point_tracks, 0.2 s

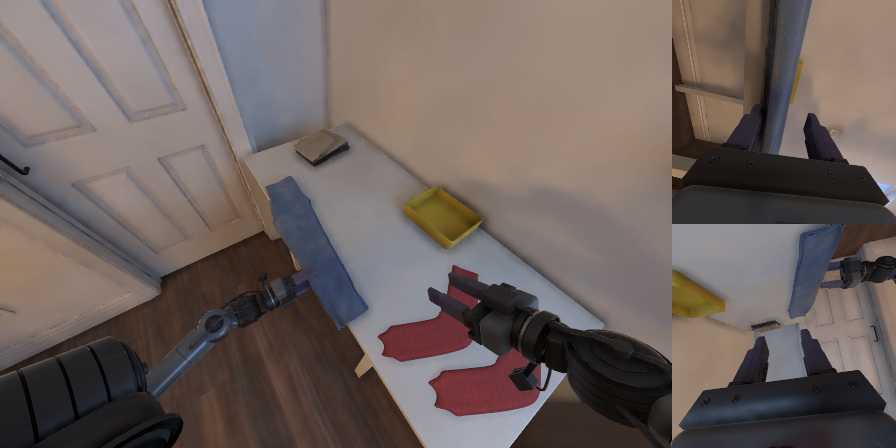R 207 122 422, -44 -19 88, -84 42 -33, 46. L -75 167 706, 84 -36 40, 8 -66 -75, 60. Base. Head 40 52. Camera 674, 0 -62 -79
0: (518.7, 325.4, 0.317)
1: (456.4, 278.7, 0.433)
2: (432.5, 297.0, 0.411)
10: (275.0, 294.6, 0.657)
11: (311.2, 269.7, 0.676)
12: (311.1, 281.8, 0.736)
base: (0.000, 0.000, 0.000)
head: (0.699, 0.907)

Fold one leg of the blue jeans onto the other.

0: (518.5, 325.3, 0.317)
1: (456.2, 278.7, 0.433)
2: (432.3, 296.9, 0.411)
10: (274.0, 293.5, 0.636)
11: (311.8, 268.3, 0.658)
12: (310.9, 281.2, 0.717)
head: (0.697, 0.908)
